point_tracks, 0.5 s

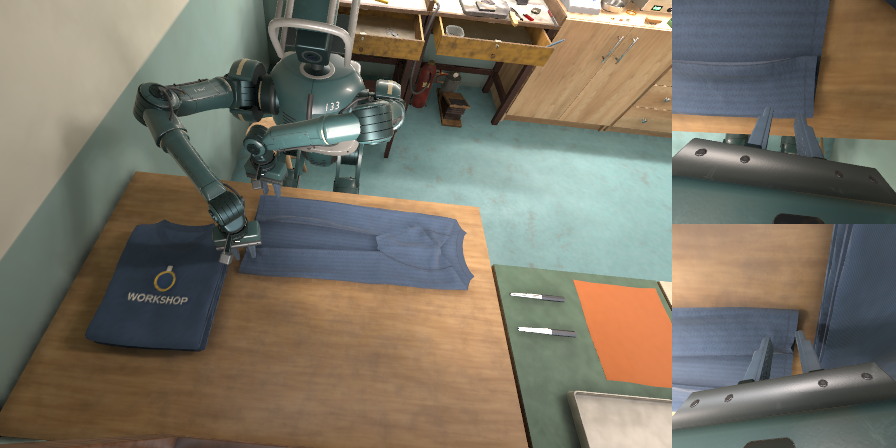R -252 83 870, -4 57 82, -98 13 -14, 32. L -200 -101 979, 0 54 84, -95 -26 16, 30. Base. Camera 1663, 7 -54 -84
0: (234.5, 229.3, 0.771)
1: (253.8, 251.7, 0.874)
2: (234.4, 254.5, 0.866)
10: (263.8, 163.6, 0.878)
11: (263.5, 188.7, 0.983)
12: (278.4, 192.5, 0.975)
base: (0.000, 0.000, 0.000)

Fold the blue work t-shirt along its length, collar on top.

0: (233.3, 233.5, 0.784)
1: (253.7, 256.0, 0.885)
2: (235.0, 255.7, 0.884)
10: (254.6, 168.2, 0.902)
11: (255.2, 193.2, 1.005)
12: (270.6, 195.0, 1.001)
